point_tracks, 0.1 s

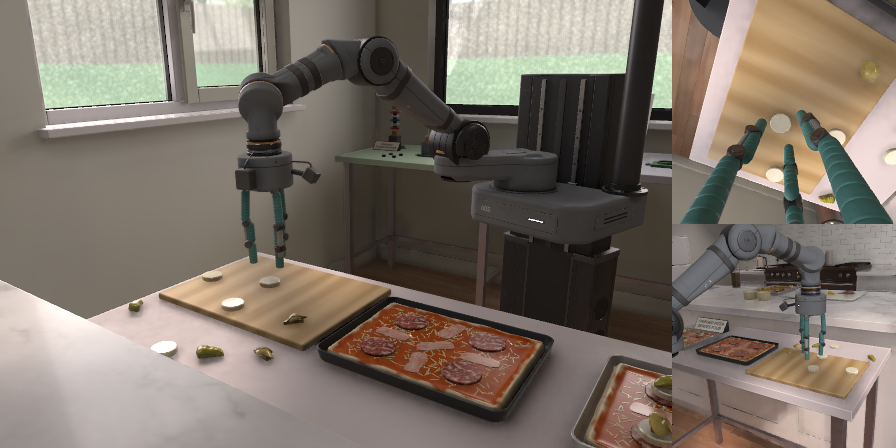R -125 61 1044, 3 96 28, 52 22 -82, 55. Base. Camera 421, -2 -96 -28
0: (266.5, 194.2, 1.011)
1: (262.8, 249.4, 1.075)
2: (279.1, 259.8, 1.013)
base: (0.000, 0.000, 0.000)

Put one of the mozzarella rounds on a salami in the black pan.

0: (264.7, 197.8, 1.017)
1: (260.8, 252.3, 1.082)
2: (276.9, 263.0, 1.020)
